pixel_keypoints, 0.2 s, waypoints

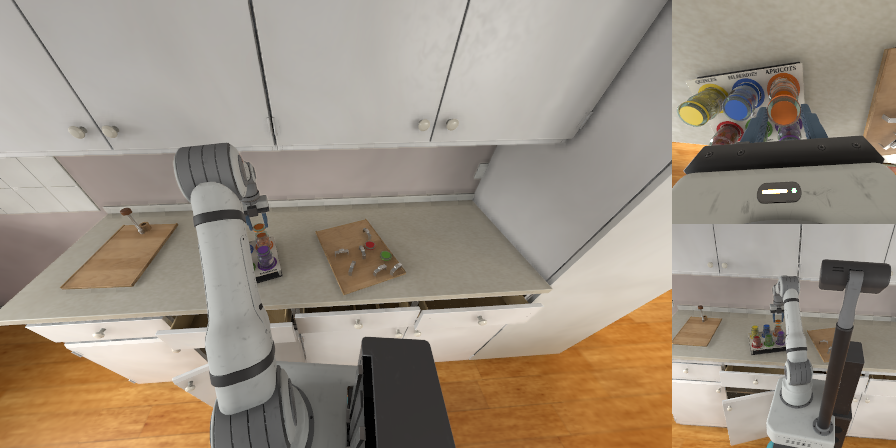R -305 6 883, 0 76 65, 96 -19 22, 48. Base. Head -87 41. Camera 742, 0 -76 -66

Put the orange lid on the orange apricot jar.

R416470517416508518431505514 B501500500
